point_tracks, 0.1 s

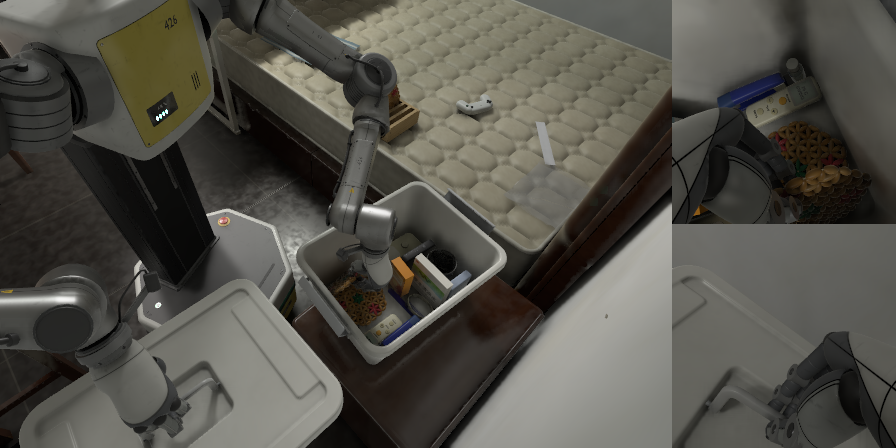R -244 275 598, -1 61 79, 63 62 -47, 3, tips 17 40 134, 25 58 136, 6 59 135, -11 47 60. L 51 136 1001, -44 20 88, -61 -79 -13, 4, tips 17 -38 134, 25 -58 135, 7 -59 135, -11 -43 69. Base. Camera 993, 1 -61 -79
0: (144.4, 381.2, 0.502)
1: (170.5, 398.0, 0.603)
2: (177.2, 410.7, 0.592)
3: (0.017, 0.040, 0.134)
4: (0.025, 0.058, 0.136)
5: (0.006, 0.059, 0.135)
6: (-0.011, 0.047, 0.060)
10: (380.4, 272.4, 0.896)
11: (352.1, 272.8, 1.000)
12: (357.7, 280.0, 1.003)
13: (0.017, -0.038, 0.134)
14: (0.025, -0.058, 0.135)
15: (0.007, -0.059, 0.135)
16: (-0.011, -0.043, 0.069)
base: (0.000, 0.000, 0.000)

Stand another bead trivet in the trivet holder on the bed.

0: (144.0, 380.8, 0.502)
1: (170.7, 398.5, 0.602)
2: (176.5, 409.5, 0.592)
3: (0.011, 0.059, 0.127)
4: (0.023, 0.047, 0.131)
5: (0.006, 0.053, 0.132)
10: (380.0, 271.2, 0.894)
11: (352.3, 272.5, 0.998)
12: (357.0, 278.6, 1.001)
13: (0.018, -0.055, 0.128)
14: (0.023, -0.051, 0.132)
15: (0.006, -0.049, 0.132)
16: (-0.011, -0.043, 0.066)
